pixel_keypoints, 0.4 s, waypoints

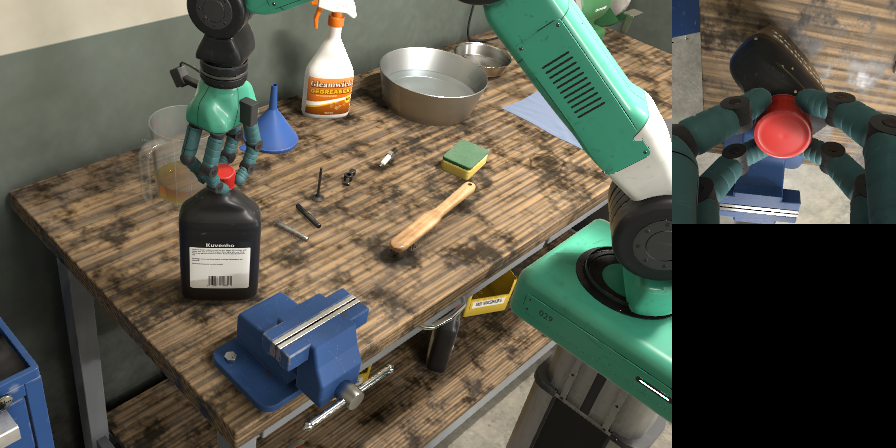R -158 -66 1017, -11 79 61, 58 -45 68, 15, tips 20 -15 145, 18 16 145, -18 15 145, -18 -16 146. Camera 804, 12 -79 -61

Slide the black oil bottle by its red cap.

R402324480396446486403435478t499517492i500473487m500473487r500528486
